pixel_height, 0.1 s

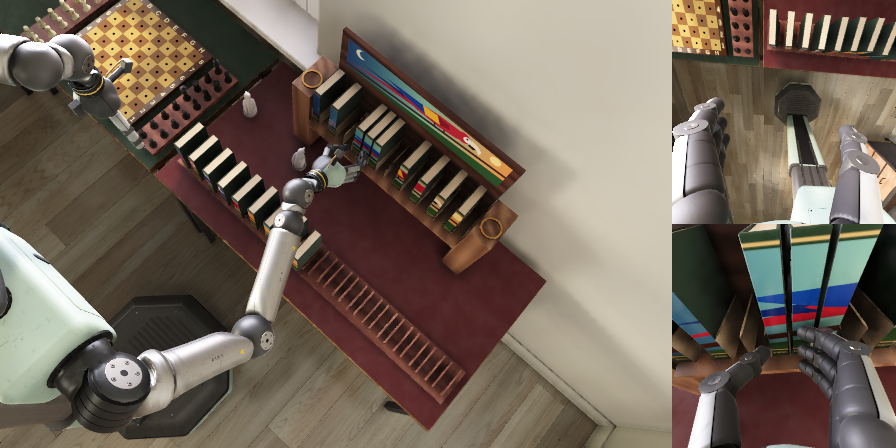R 121 1324 622, 61 42 67, 74 0 -68, 31, tips 0 -25 145, 23 24 146, 0 24 147, -23 24 147. L -415 1044 552, 0 100 0, 74 0 -67, 126, tips 0 76 145, 23 -74 147, 0 -74 147, -23 -74 147. Base. Camera 1552, 6 95 30, 100 -6 0

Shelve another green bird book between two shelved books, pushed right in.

R344161232500500500501t500500500i500501501m500500500r500499500 L115121507 B500500500
